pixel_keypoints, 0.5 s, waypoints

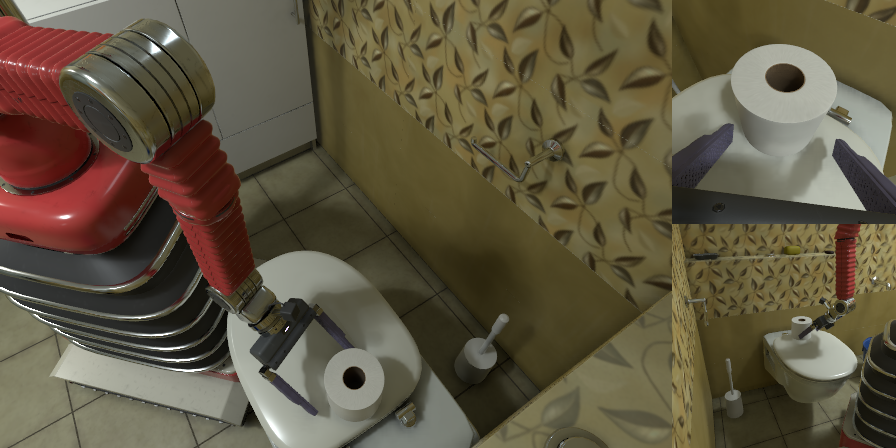R -11 304 828, 62 72 33, -55 69 -47, 128. Camera 882, -4 -59 -80

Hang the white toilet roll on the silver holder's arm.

R484690477
